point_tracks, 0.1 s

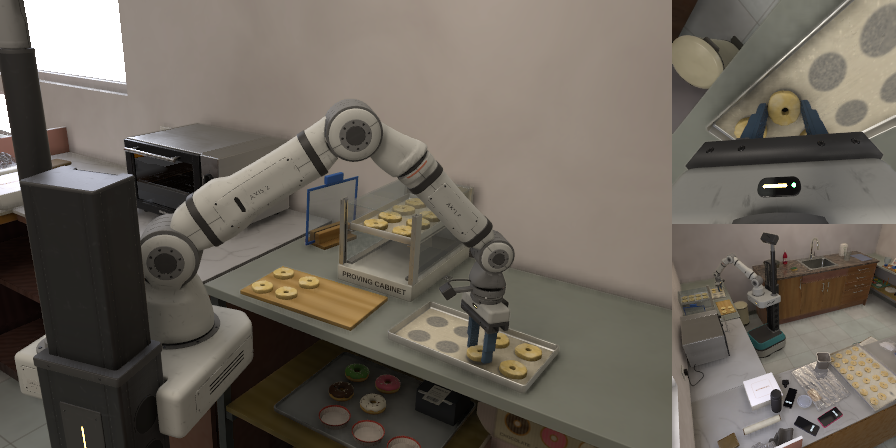R 300 262 1283, -3 93 35, -30 -34 89, 48. Base. Camera 719, 2 -94 -35
0: (485.2, 297.3, 1.241)
1: (487.3, 357.3, 1.253)
2: (470.6, 340.2, 1.313)
base: (0.000, 0.000, 0.000)

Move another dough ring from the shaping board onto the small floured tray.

0: (484.1, 301.7, 1.242)
1: (488.2, 363.4, 1.249)
2: (468.4, 342.4, 1.322)
